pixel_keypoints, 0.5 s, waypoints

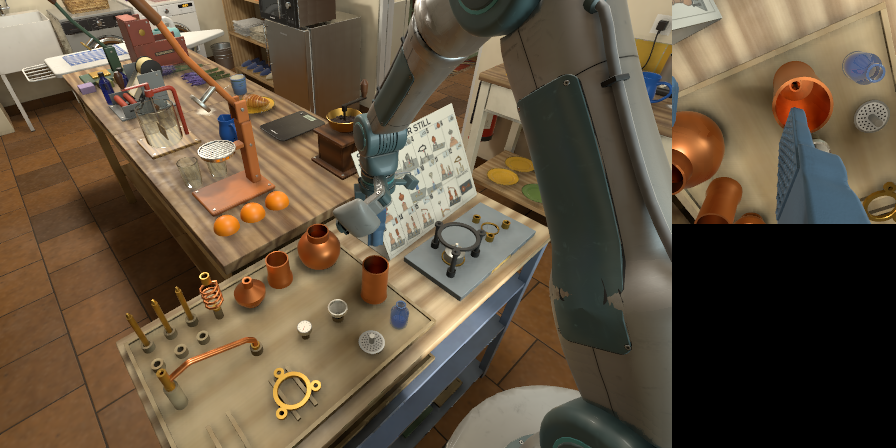R 85 32 813, 4 77 64, 1 64 -77, 70. Base. Camera 738, -3 -75 -66

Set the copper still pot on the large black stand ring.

R471443610483488593466523610 B500500500
